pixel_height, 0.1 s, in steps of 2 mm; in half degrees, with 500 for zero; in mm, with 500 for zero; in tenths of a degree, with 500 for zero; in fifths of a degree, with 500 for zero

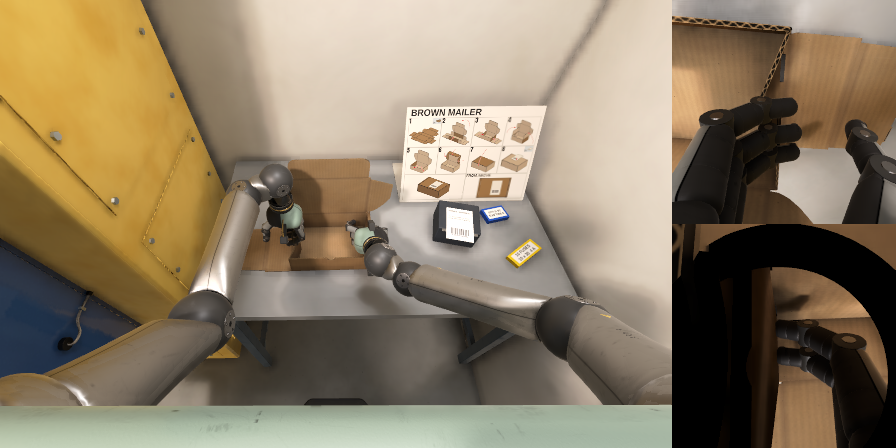R 88 750 522, -6 61 79, -100 2 -9, 4, tips 0 -22 146, 23 0 140, 0 -1 134, -23 33 147. L -133 729 480, 1 100 1, -100 1 -3, 43, tips 0 69 145, 23 2 136, 0 8 133, -23 9 133. Base. Head 0 54. Camera 1645, 0 81 58, 100 0 0

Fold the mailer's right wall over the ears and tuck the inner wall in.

R364233435506496501496t500524491i500489494m500490494r500500500 L289238453499500501499t500500500i500499501m500500500r500495504 B500500500 E499500
